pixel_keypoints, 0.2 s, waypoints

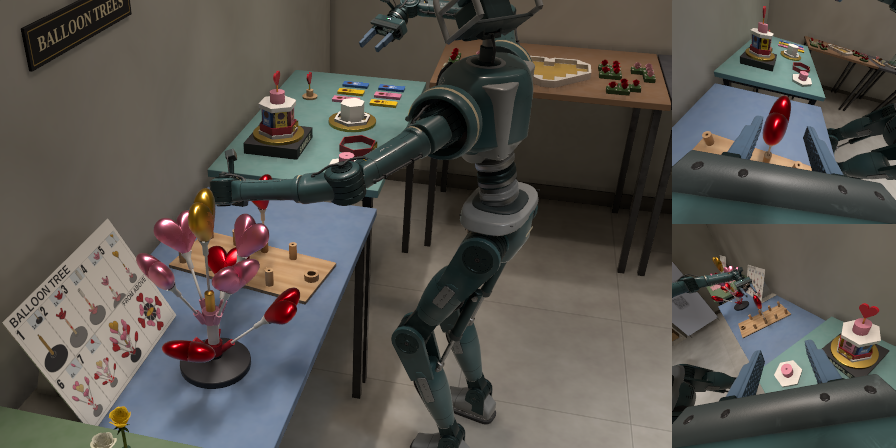R 111 -569 2505, -63 69 -34, -71 -35 60, 57. L -212 -101 2066, 27 -11 96, 96 13 -25, 57. Base. Camera 1217, 1 -86 -51

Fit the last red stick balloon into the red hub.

R556198500542236500525229500 L395457510429456507403448509 B500500500
